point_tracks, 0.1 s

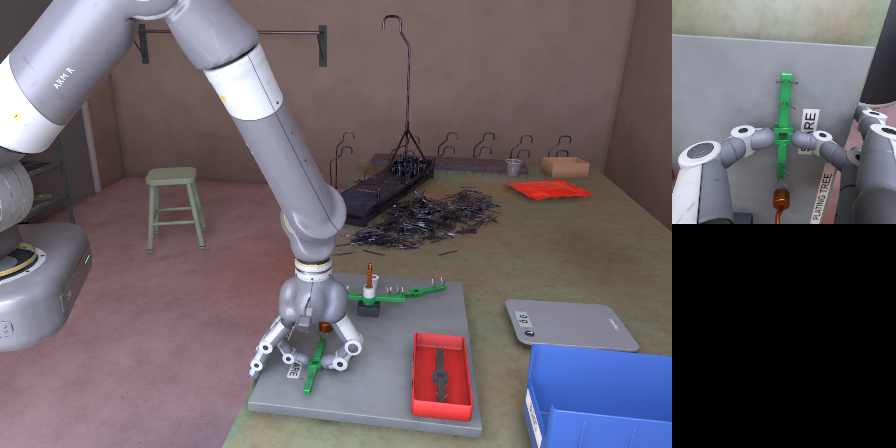R -37 244 908, 0 93 36, -99 -6 14, 18, tips 0 -23 158, 30 99 175, 0 19 159, -30 108 171. Base. Camera 574, 1 -93 -36
0: (313.1, 302.9, 0.865)
1: (324.7, 365.0, 0.905)
2: (302.9, 362.9, 0.910)
3: (0.000, -0.023, 0.158)
4: (0.030, 0.099, 0.175)
5: (0.000, 0.019, 0.159)
6: (-0.030, 0.108, 0.171)
base: (0.000, 0.000, 0.000)

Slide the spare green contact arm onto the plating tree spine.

0: (313.0, 295.2, 0.860)
1: (320.6, 357.6, 0.901)
2: (307.0, 356.3, 0.904)
3: (0.000, -0.019, 0.156)
4: (0.030, 0.095, 0.176)
5: (0.000, 0.011, 0.156)
6: (-0.030, 0.108, 0.170)
